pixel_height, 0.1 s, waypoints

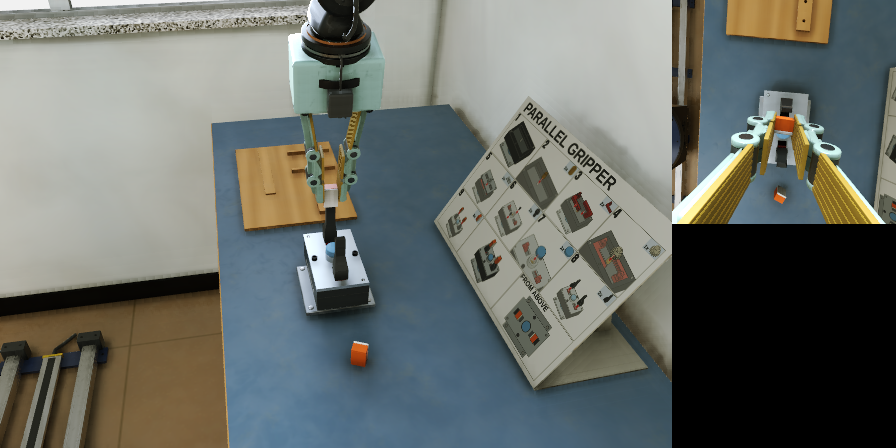R -4 507 774, -3 99 14, 99 1 14, 22. Camera 710, 1 60 80, 100 -1 0

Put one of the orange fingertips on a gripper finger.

R330183195503494500478
